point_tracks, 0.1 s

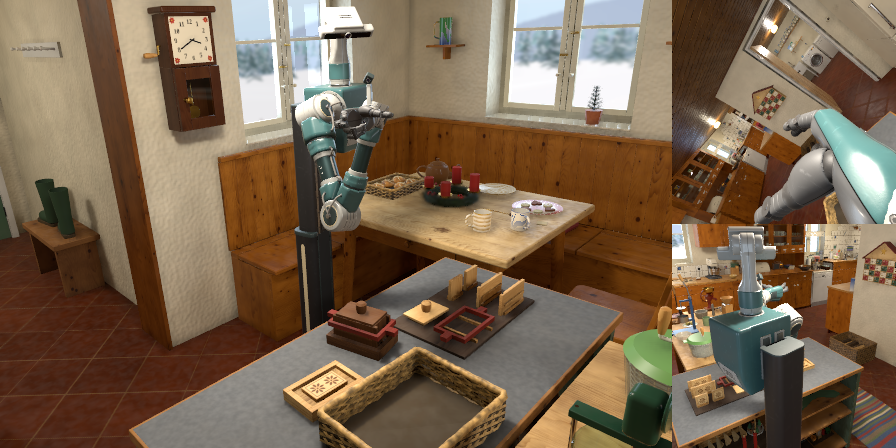R 75 -257 1261, 34 25 -91, -94 19 -29, 96, tips 15 -12 123, 23 106 124, 6 106 125, -10 40 66, -21 39 60. Base. Camera 1632, -4 -94 -35
0: (348.0, 114.3, 1.370)
1: (387.4, 114.1, 1.279)
2: (343.6, 120.4, 1.244)
3: (0.015, -0.012, 0.123)
4: (0.023, 0.106, 0.124)
5: (0.006, 0.106, 0.125)
6: (-0.010, 0.040, 0.066)
7: (-0.021, 0.039, 0.060)
base: (0.000, 0.000, 0.000)

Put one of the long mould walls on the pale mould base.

0: (347.5, 114.5, 1.370)
1: (386.8, 114.2, 1.278)
2: (342.9, 120.6, 1.244)
5: (0.005, 0.106, 0.125)
base: (-0.010, -0.015, 0.051)
